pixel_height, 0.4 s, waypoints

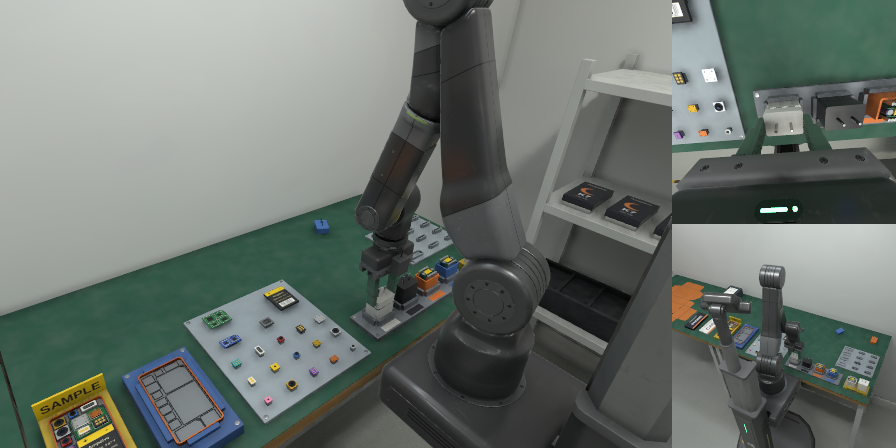R 134 569 731, 0 100 1, 75 0 67, 51. Base. Camera 643, 3 48 87, 100 -6 0

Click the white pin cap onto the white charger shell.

R381298062500500500490
